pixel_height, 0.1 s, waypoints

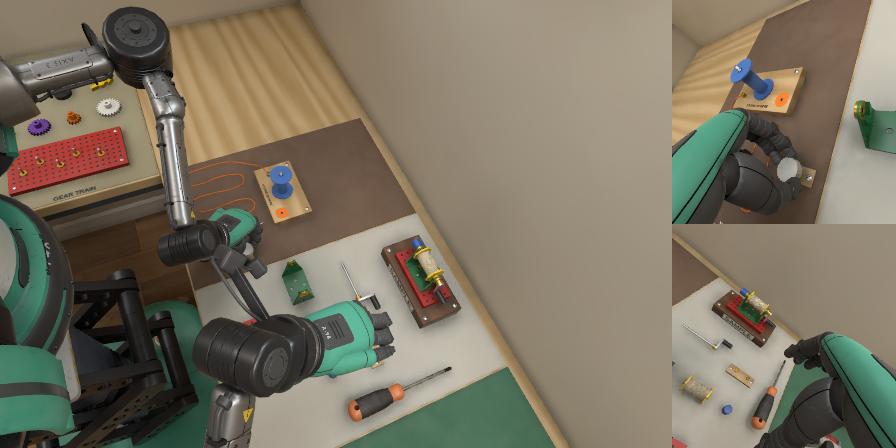R 31 557 140, 0 100 0, 89 0 45, 96, tips 15 -12 123, 21 106 124, 4 106 125, -13 107 122, -28 104 102. L -131 756 369, -1 100 0, -37 0 -93, 19, tips 15 -31 124, 24 -64 125, 6 -65 125, -10 -40 63, -21 -39 57. Base. Camera 785, 5 87 50, 100 -6 0

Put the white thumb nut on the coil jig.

R333342228 L242238070500499499486t502481494i498511496m500511496r500500496l500500497 B500500500
